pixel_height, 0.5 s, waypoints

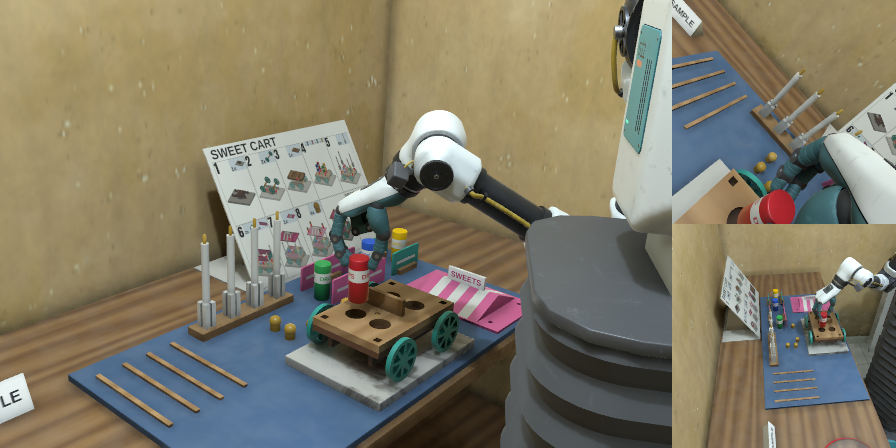R 50 428 1020, 0 100 1, -90 0 44, 26, tips 15 25 125, 24 66 125, 6 66 125, -10 43 56, -22 42 51. Base. Camera 617, 1 34 94, 100 -3 0

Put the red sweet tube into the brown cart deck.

R357275160499500503485t501509499i499495499m501496498r500500500l501499500 B500500500
